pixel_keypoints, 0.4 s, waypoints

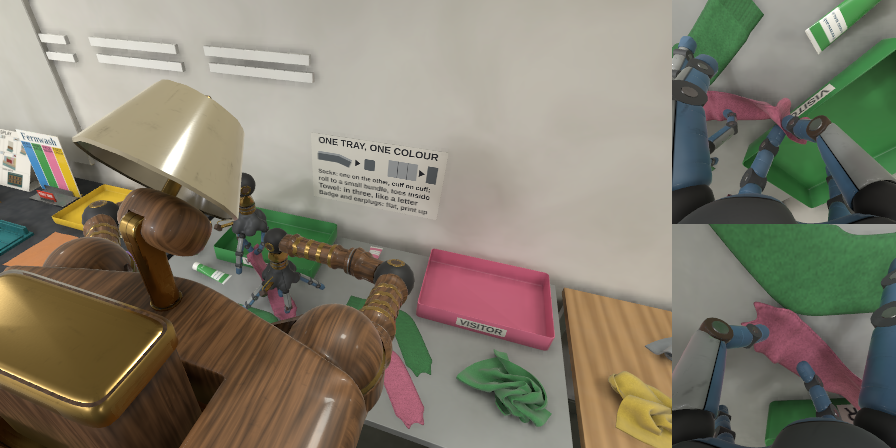R -189 280 1424, 1 80 59, -36 -55 75, 62, tips 0 -41 179, 145 0 158, 0 41 179, -146 0 157. L -307 97 1468, 0 80 59, -96 -17 24, 0, tips 0 9 180, 115 0 177, 0 -10 179, -116 0 177. Base. Camera 1908, -1 -80 -60

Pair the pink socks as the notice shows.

R445583507452631504445605509t500499500i502500499m500500500r499500500 L413499500t500469478i501500500m500540466r500500500 B500500500
